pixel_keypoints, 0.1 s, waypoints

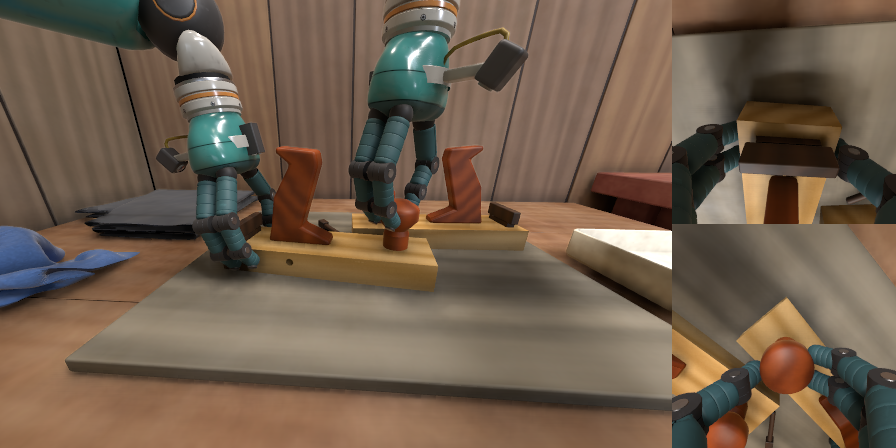R 67 -18 250, -2 94 33, -73 21 -64, 32, tips 0 -24 145, 12 27 147, -12 24 146. L -99 22 293, 21 93 30, 17 -33 93, 62, tips 0 42 145, 12 -37 146, -12 -38 146. Base. Head -5 20. Camera 157, 0 -94 -34

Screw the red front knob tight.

R577281492579474428545473555t500524489i500478493m500480493 L388379499433511480407544526t500471493i500523495m500524494 B500500500 E504499
